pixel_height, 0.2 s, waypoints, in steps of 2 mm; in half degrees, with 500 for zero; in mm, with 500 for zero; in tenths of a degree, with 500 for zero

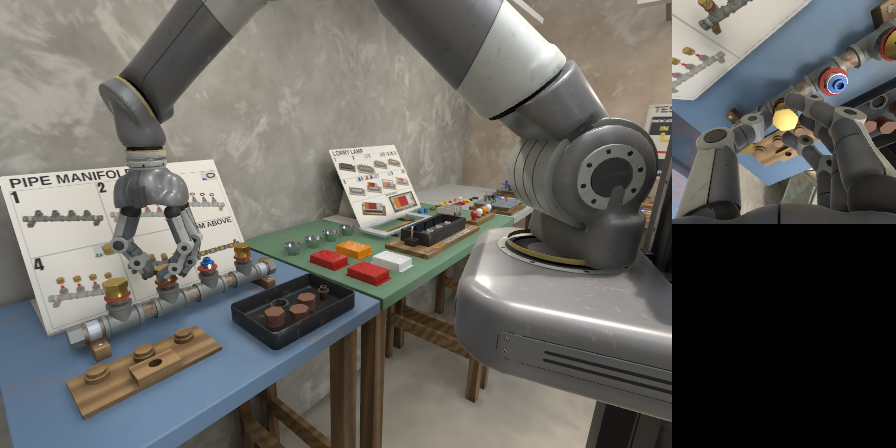R -312 239 577, 0 100 0, 98 0 18, 35, tips 0 -27 176, 30 9 173, 0 31 179, -30 8 173. Base. Camera 1199, 0 27 96, 100 1 0

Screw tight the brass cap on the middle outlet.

R163264480500500500510t500493499i500515503m500507500r500516503 B500500500
